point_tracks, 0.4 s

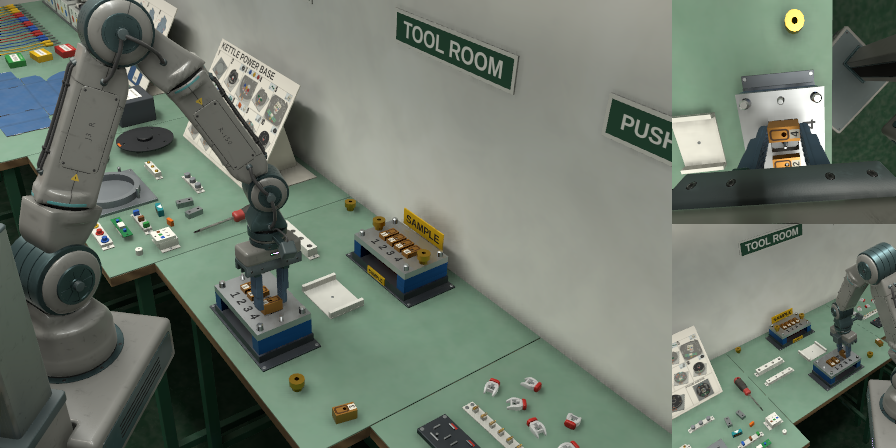R -120 138 1375, 0 89 45, -84 25 -49, 38. Base. Camera 943, 0 -85 -53
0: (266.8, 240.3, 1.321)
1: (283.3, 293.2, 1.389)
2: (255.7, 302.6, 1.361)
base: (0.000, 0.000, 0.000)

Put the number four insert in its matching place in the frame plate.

0: (267.0, 243.9, 1.319)
1: (281.3, 295.8, 1.389)
2: (258.8, 304.1, 1.366)
